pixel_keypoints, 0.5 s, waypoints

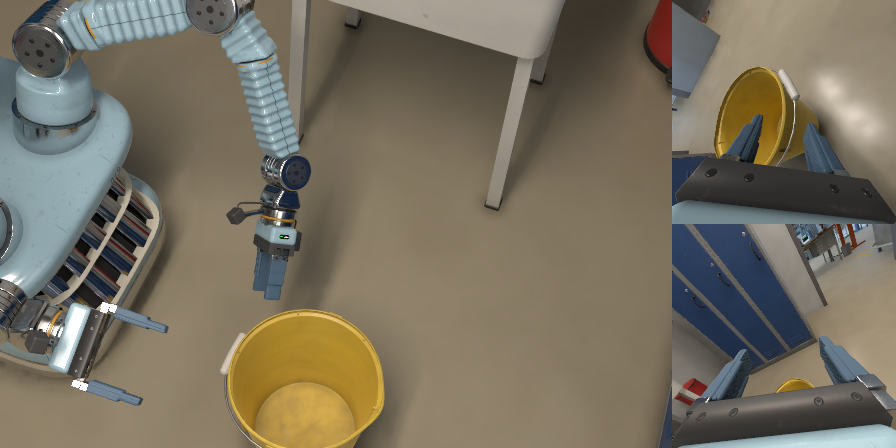R -266 194 1384, 95 32 -2, -32 94 -15, 94. L -128 120 1831, -17 98 12, -37 -18 91, 58. Camera 1920, 3 -53 -85

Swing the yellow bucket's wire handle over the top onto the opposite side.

R230664500324648500296764500 L440535505425622504438637504
